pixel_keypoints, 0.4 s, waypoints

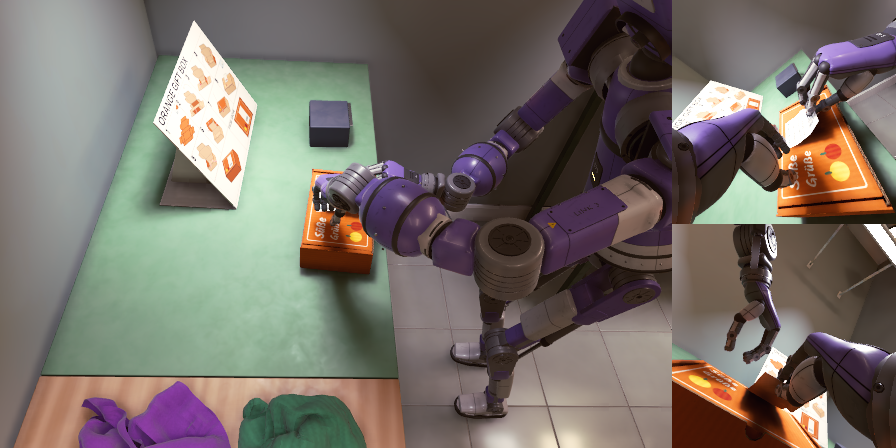R 55 -76 1171, -87 25 42, -48 -60 -64, 0, tips 15 40 123, 22 51 125, 4 52 123, -12 47 120. L -9 -23 1108, -16 63 76, 23 78 -59, 26, tips 15 -27 124, 21 -67 125, 4 -68 126, -13 -67 122. Base. Camera 1773, 6 -64 -77

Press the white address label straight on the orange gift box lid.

R572435508526460509522451509t505533482i497478489m501488493r500499499 L496398566490467560485442562t500500500i500500500m500500500 B501500500
